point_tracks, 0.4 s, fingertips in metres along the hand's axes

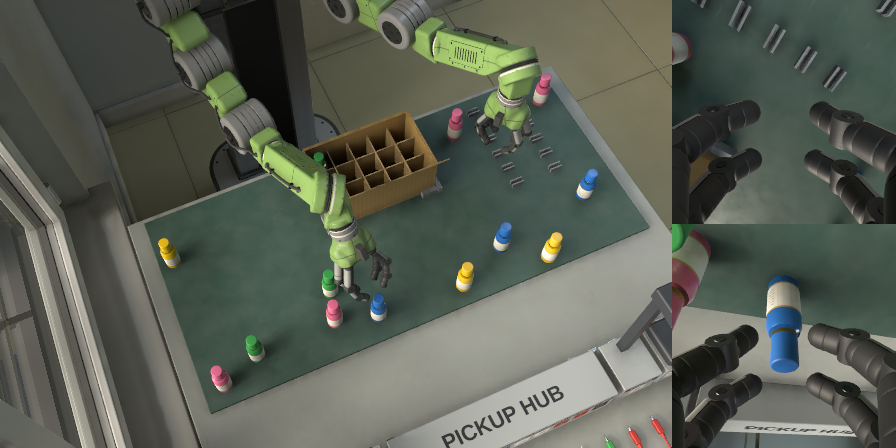R 70 129 1652, 34 74 57, 79 -56 26, 31, tips 19 -23 146, 18 23 147, -18 23 146, -18 -24 147. L 370 -194 1768, 4 47 88, 81 51 -30, 30, tips 18 23 146, 18 -23 146, -18 -23 147, -18 22 147. Base. Camera 1647, -4 -47 -88
0: (349.5, 242.4, 1.584)
1: (359.0, 291.0, 1.646)
2: (377.7, 277.0, 1.659)
3 thumb: (0.019, -0.023, 0.146)
4 index: (0.018, 0.023, 0.147)
5 middle: (-0.018, 0.023, 0.146)
6 ring: (-0.018, -0.024, 0.147)
10: (507.5, 105.2, 1.662)
11: (509.1, 142.4, 1.761)
12: (489.6, 131.9, 1.776)
13 thumb: (0.018, 0.023, 0.146)
14 index: (0.018, -0.023, 0.146)
15 middle: (-0.018, -0.023, 0.147)
16 ring: (-0.018, 0.022, 0.147)
base: (0.000, 0.000, 0.000)

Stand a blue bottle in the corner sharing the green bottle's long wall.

0: (353.9, 254.2, 1.609)
1: (363.2, 301.8, 1.671)
2: (381.7, 287.8, 1.684)
4 index: (0.018, 0.023, 0.146)
6 ring: (-0.018, -0.024, 0.146)
10: (507.4, 105.3, 1.663)
11: (508.9, 142.4, 1.762)
12: (489.6, 131.9, 1.777)
14 index: (0.018, -0.022, 0.146)
